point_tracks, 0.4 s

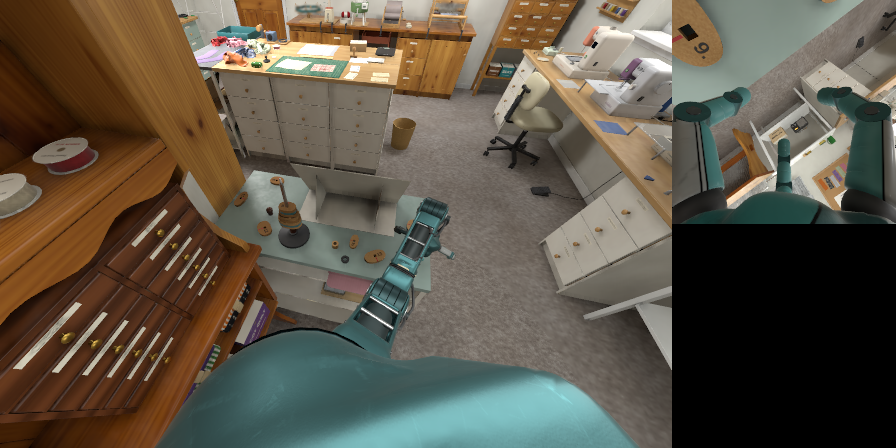R 338 88 773, 60 33 73, 72 -61 -33, 87, tips 0 -52 152, 45 26 152, -45 26 152. Base. Head -24 52. Camera 1541, 0 -61 -79
0: (421.8, 238.9, 0.686)
1: (419.9, 257.2, 0.791)
2: (446.8, 239.6, 0.756)
3: (0.000, -0.052, 0.152)
4: (0.045, 0.026, 0.152)
5: (-0.045, 0.026, 0.152)
base: (0.000, 0.000, 0.000)
head: (-0.421, 0.910)

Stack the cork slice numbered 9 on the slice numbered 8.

0: (424.0, 244.2, 0.688)
1: (422.9, 260.8, 0.793)
2: (437.9, 234.1, 0.784)
base: (0.000, 0.000, 0.001)
